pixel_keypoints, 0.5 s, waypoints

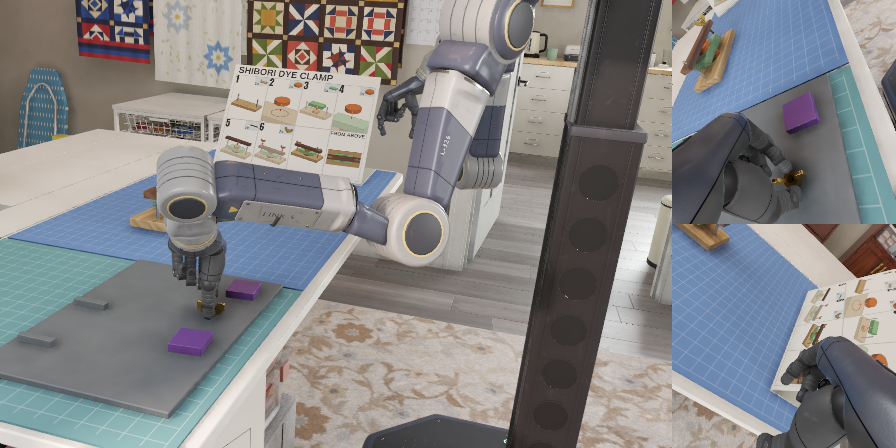R 145 -224 1513, -6 94 32, -96 -15 24, 37, tips 15 8 125, 15 78 126, 6 43 74, -9 41 66, -21 39 60. L -179 114 889, -6 95 32, 8 32 -94, 6, tips 15 -31 124, 16 -61 126, 6 -43 75, -10 -40 66, -21 -39 59. Base. Camera 435, 6 -94 -32

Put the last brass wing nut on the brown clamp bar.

R563286500568363501549359499t500508500i500495500m500501500l500500499 L374499500373623503375613497t501486495i502513495m500500496r500500496l500500497 B500500500
